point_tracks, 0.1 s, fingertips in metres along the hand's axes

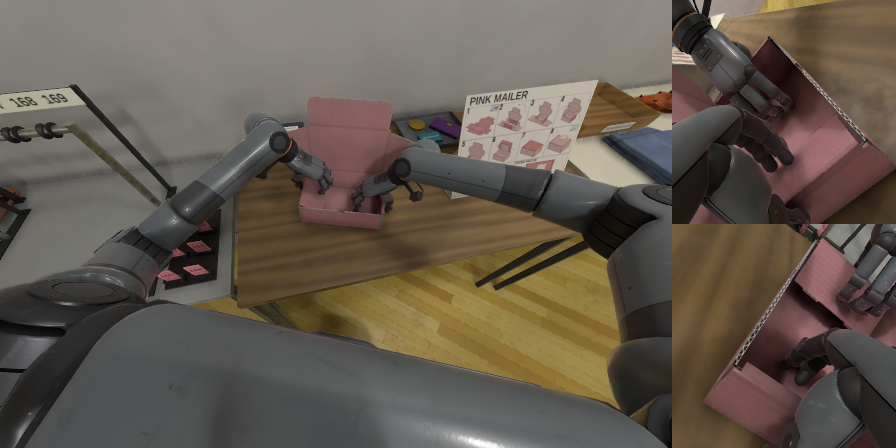R 118 -50 703, 12 53 84, -98 -8 19, 77, tips 17 6 123, 29 102 123, 6 95 123, -16 87 121. L -75 -111 682, -7 36 93, -99 -13 -2, 45, tips 17 -17 123, 26 -76 124, 6 -82 124, -15 -76 121. Base. Head 12 58. Camera 1371, 0 -53 -85
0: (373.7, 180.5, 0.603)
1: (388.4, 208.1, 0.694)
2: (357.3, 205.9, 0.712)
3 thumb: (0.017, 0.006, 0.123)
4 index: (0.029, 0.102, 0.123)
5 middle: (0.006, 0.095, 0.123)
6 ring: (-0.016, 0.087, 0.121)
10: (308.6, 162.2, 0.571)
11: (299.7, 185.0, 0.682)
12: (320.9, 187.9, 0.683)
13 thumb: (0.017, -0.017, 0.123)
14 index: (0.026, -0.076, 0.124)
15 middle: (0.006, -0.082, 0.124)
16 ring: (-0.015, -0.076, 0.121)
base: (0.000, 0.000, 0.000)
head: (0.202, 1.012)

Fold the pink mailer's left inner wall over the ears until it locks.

0: (373.1, 186.1, 0.622)
1: (387.9, 212.1, 0.709)
2: (362.2, 211.3, 0.730)
4 index: (0.028, 0.096, 0.125)
5 middle: (0.006, 0.089, 0.125)
10: (315.8, 166.6, 0.581)
11: (302.5, 185.6, 0.689)
12: (318.6, 188.9, 0.697)
13 thumb: (0.017, -0.028, 0.122)
14 index: (0.025, -0.069, 0.124)
15 middle: (0.006, -0.077, 0.124)
16 ring: (-0.015, -0.073, 0.121)
base: (0.000, 0.000, -0.001)
